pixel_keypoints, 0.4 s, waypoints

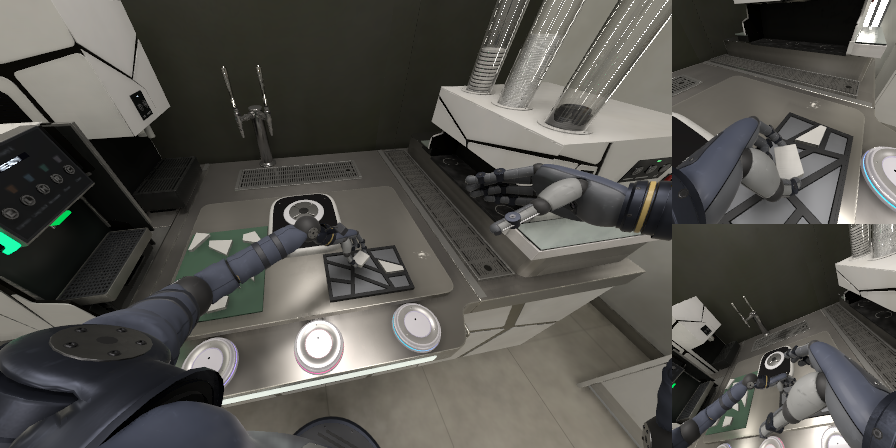R 230 -35 345, -87 26 42, 15 -67 73, 96, tips 15 -12 123, 21 106 124, 4 106 125, -13 107 122, -28 104 102. L 79 108 738, 47 81 35, -53 58 -62, 33, tips 15 -13 124, 15 -77 126, 7 -45 63, -10 -42 56, -22 -42 51. Camera 1596, 0 -72 -69

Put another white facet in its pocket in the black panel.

R751425500 L543513506548568495556560471t501486498i501513498m500500500r500500500l500500500
